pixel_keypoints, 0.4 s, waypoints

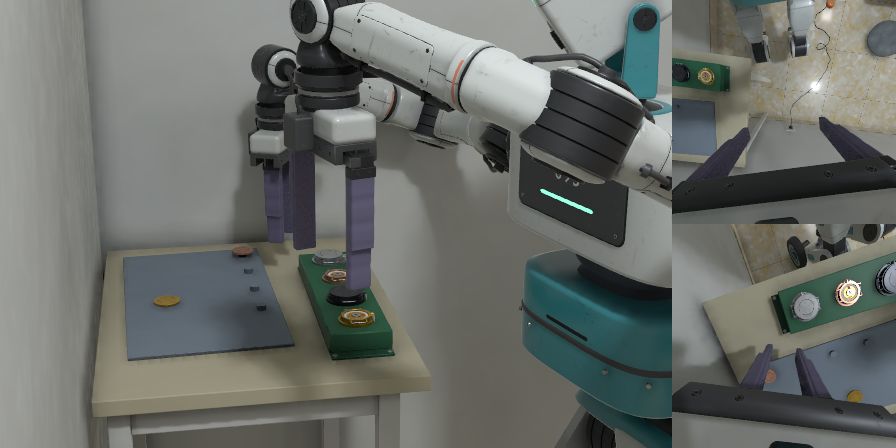R -85 9 1764, 2 95 30, -29 29 -91, 42. L -6 35 1198, 1 95 31, 42 28 -87, 128. Base. Camera 1414, -1 -95 -31

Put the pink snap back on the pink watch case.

R404403527415502526398518528 L492385500523581500466518500 B500500500
